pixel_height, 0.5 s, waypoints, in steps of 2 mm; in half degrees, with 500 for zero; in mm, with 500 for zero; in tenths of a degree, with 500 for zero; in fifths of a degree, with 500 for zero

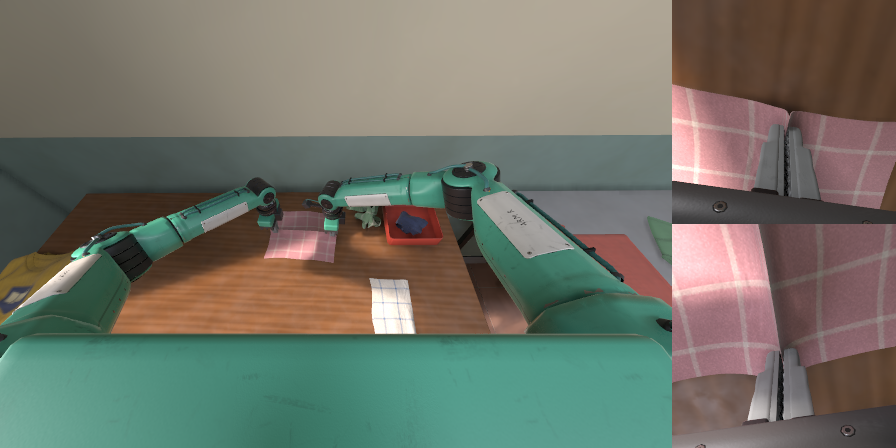R -12 728 477, -1 100 0, 7 0 100, 2. L -234 728 493, 0 100 0, 7 0 100, 2. Base. Head 0 54. Camera 1537, 0 82 58, 100 0 0

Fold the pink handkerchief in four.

R332220443500500500499 L270217443500500500499 B500500500
